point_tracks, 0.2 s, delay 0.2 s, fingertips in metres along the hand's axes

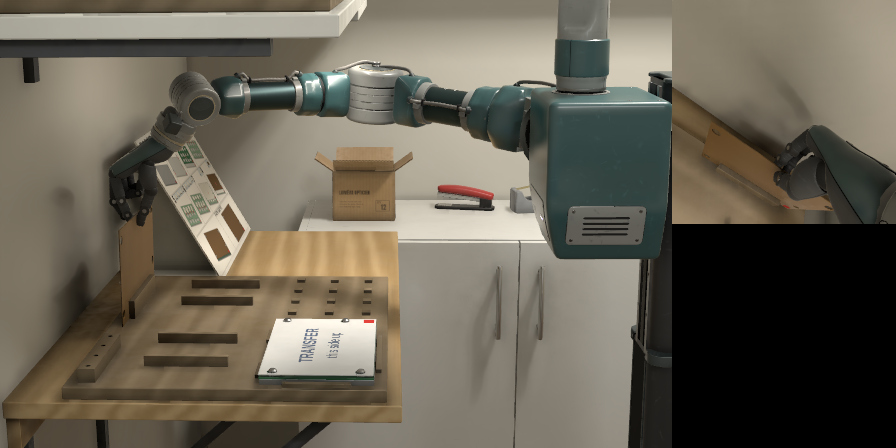R -332 -9 1848, 1 97 23, -100 0 4, 0, tips 15 39 124, 24 51 125, 6 51 125, -10 40 64, -21 39 57. Base. Camera 571, -1 -97 -23
0: (130.1, 145.3, 1.820)
1: (140.1, 217.2, 1.847)
2: (128.0, 217.3, 1.848)
3 thumb: (0.015, 0.039, 0.124)
4 index: (0.024, 0.051, 0.125)
5 middle: (0.006, 0.051, 0.125)
6 ring: (-0.010, 0.040, 0.064)
7 little: (-0.021, 0.039, 0.057)
base: (0.000, 0.000, 0.000)

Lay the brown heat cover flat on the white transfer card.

0: (129.7, 142.5, 1.820)
1: (139.6, 214.5, 1.847)
2: (127.6, 214.6, 1.848)
3 thumb: (0.017, 0.060, 0.115)
4 index: (0.021, 0.039, 0.121)
5 middle: (0.005, 0.042, 0.120)
6 ring: (-0.010, 0.040, 0.060)
7 little: (-0.021, 0.040, 0.054)
